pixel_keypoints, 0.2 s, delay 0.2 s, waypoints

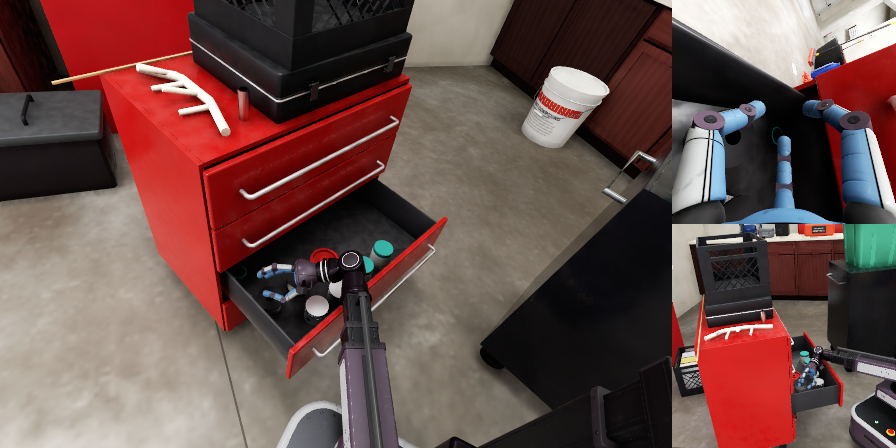R -196 161 1031, -98 17 10, -15 -97 20, 50, tips 0 -33 147, 28 16 147, -29 17 147. Camera 1371, 15 -66 -73

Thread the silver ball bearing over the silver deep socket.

R470579514432609512429568513t500500500i500501500m500500500
